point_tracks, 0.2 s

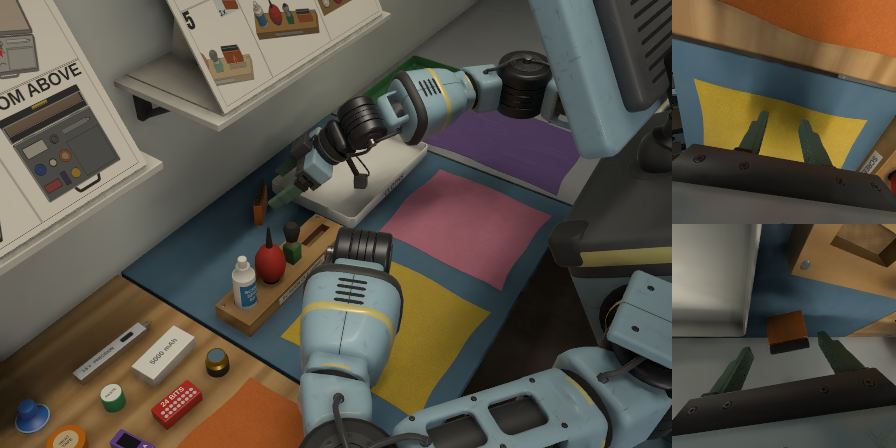R -105 -72 1162, -72 48 49, -6 67 -74, 90. L 28 196 929, -3 74 67, -82 -40 40, 43. Base. Camera 1574, 3 -75 -66
0: (324.5, 149.9, 1.103)
1: (282.6, 167.0, 1.203)
2: (274.9, 203.4, 1.121)
10: (358.1, 300.8, 0.849)
11: (336.6, 343.4, 0.942)
12: (371.8, 363.6, 0.917)
base: (0.000, 0.000, 0.000)

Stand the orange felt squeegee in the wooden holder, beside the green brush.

0: (322.8, 151.8, 1.105)
1: (281.0, 168.7, 1.205)
2: (273.3, 205.1, 1.123)
10: (357.8, 300.8, 0.849)
11: (336.3, 343.3, 0.942)
12: (371.5, 363.6, 0.917)
